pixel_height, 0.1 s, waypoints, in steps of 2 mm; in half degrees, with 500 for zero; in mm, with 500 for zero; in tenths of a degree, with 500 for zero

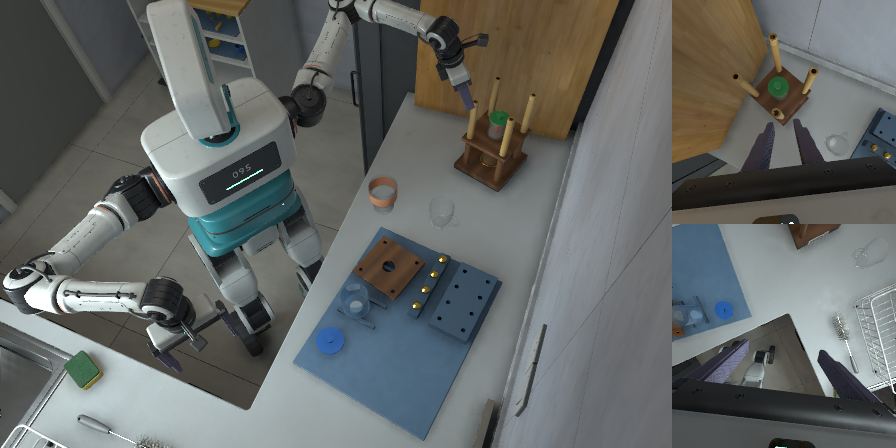R -391 1103 404, 0 100 0, -84 0 -55, 128. L 261 1113 1103, 33 94 5, 15 0 -99, 36. Base. Camera 2198, -8 84 54, 100 10 0

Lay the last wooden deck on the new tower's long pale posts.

R205347548 L450133524499523513544 B500500500
